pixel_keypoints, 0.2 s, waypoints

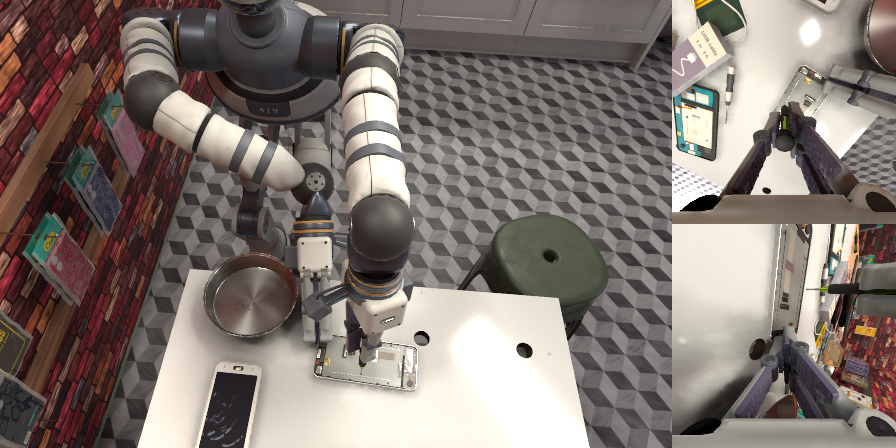R -29 168 769, 4 100 -3, 5 -4 -100, 0. L 40 167 676, -3 71 71, -37 -67 65, 10. Camera 745, 2 -59 -81

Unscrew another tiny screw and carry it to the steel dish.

R478546503480658504480662504 L523570487516644486520662495
